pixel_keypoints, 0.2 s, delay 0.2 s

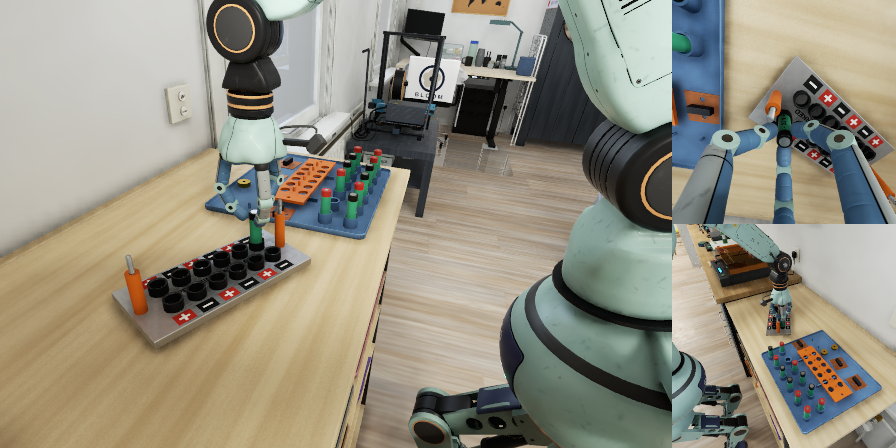R -123 -17 578, -6 87 49, -54 38 -75, 19, tips 0 -17 146, 15 9 146, -16 9 146. Base. Camera 353, 6 -87 -49

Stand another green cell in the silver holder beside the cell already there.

R426325489439437499415454480t500491500i506504500m495503500
